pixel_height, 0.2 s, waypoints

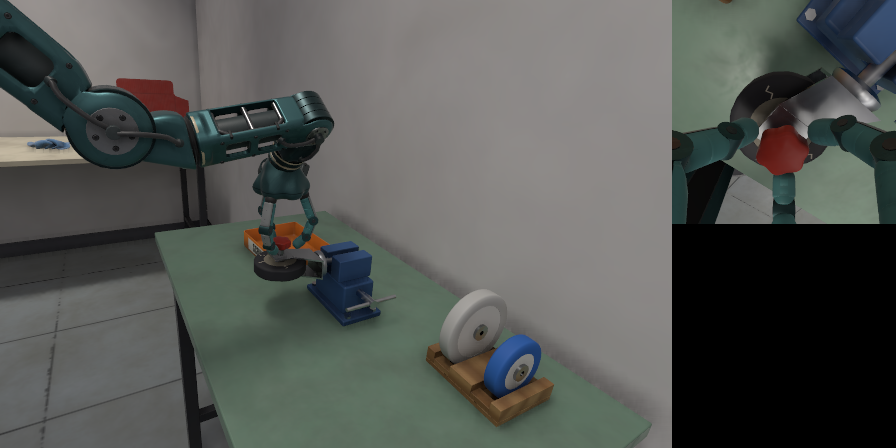R -84 297 666, 0 100 -1, 65 -1 -76, 43, tips 0 -31 152, 25 15 151, -25 15 151. Base. Camera 446, 2 36 93, 100 -6 0

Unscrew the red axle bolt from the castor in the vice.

R280241149500603500494t500504499i496498500m505498499 B500500500
